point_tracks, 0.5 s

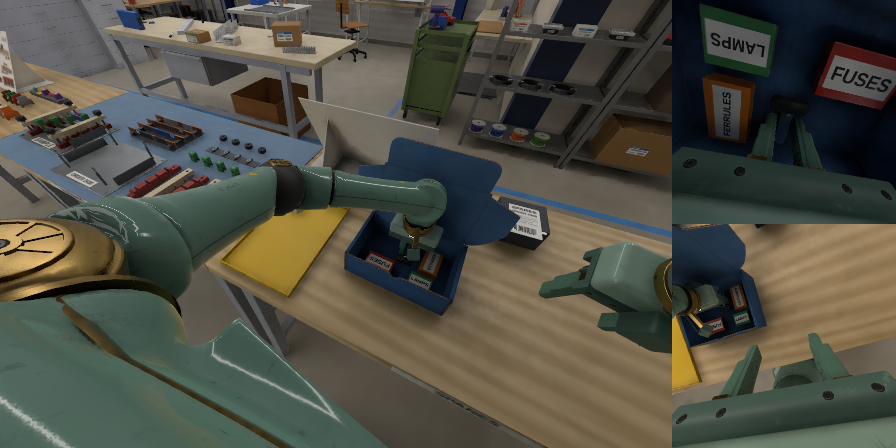R 306 102 319, 9 36 93, 83 49 -27, 60. L 193 74 679, 6 59 81, -87 -37 34, 20. Base. Head 36 48. Camera 1424, 0 -67 -74
0: (696.2, 294.4, 0.208)
1: (545.4, 286.4, 0.330)
2: (615.0, 323.2, 0.308)
10: (416.0, 224.8, 0.582)
11: (400.2, 247.9, 0.686)
12: (414.5, 254.0, 0.672)
base: (0.000, 0.000, 0.000)
head: (0.634, 0.830)

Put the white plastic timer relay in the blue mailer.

0: (696.3, 294.4, 0.207)
1: (545.4, 286.3, 0.330)
2: (615.0, 323.2, 0.308)
10: (387.7, 195.7, 0.504)
11: (369.9, 226.5, 0.608)
12: (392.7, 232.1, 0.597)
